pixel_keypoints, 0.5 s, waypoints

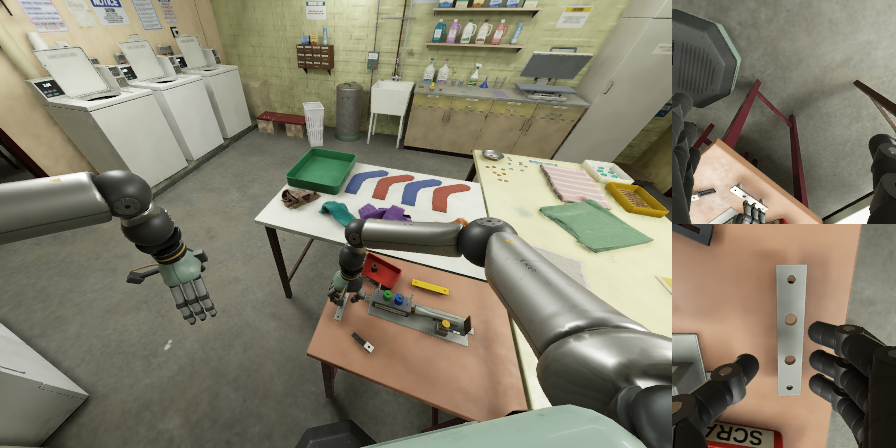R 34 259 791, -6 72 69, -97 -21 14, 38, tips 0 -28 145, 23 27 147, 0 27 146, -23 26 147. L -351 170 582, 0 72 69, -41 -63 66, 126, tips 0 76 145, 23 -74 147, 0 -74 147, -23 -74 147. Base. Camera 1656, 0 -73 -69

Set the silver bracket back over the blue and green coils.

R509584512512614511500607513t500500500i500500500m500501500r500500500 L343554500 B500500500
